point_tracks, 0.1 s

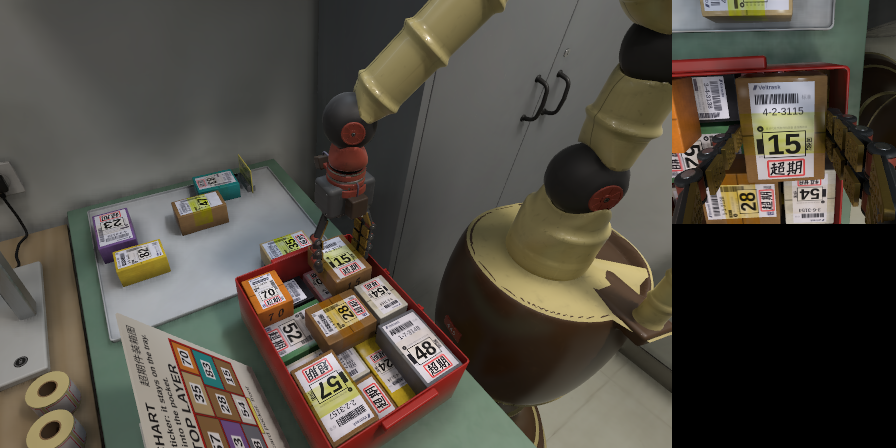R 7 60 758, -5 76 65, 85 -31 43, 81. Base. Camera 672, 5 -76 -65
0: (342.5, 204.7, 0.680)
1: (316.0, 263.2, 0.736)
2: (360.2, 245.2, 0.780)
base: (0.000, 0.000, 0.000)

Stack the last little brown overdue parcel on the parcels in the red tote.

0: (341.8, 213.8, 0.694)
1: (317.0, 270.0, 0.751)
2: (358.0, 252.9, 0.792)
